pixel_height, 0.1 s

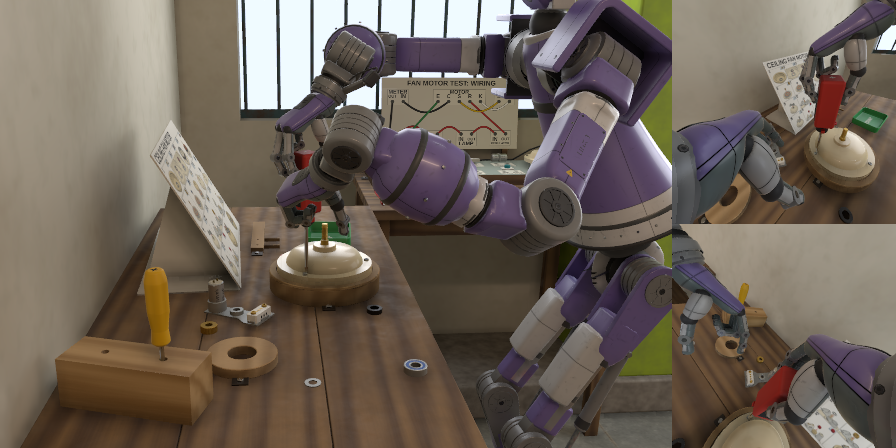R -55 268 1187, 3 100 -6, -89 0 -45, 36, tips 16 13 124, 27 62 125, 8 66 125, -10 43 55. L -26 321 1054, 21 87 45, 91 0 -41, 47, tips 16 -4 124, 15 -89 126, 6 -43 74, -10 -40 66. Base. Camera 509, 0 29 96, 100 -1 0

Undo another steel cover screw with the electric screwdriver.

R302173239500500500485t504544486i494479492m498482492r500500500 L317224187500500500499t500500500i500500500m500500500r500500500 B500500500
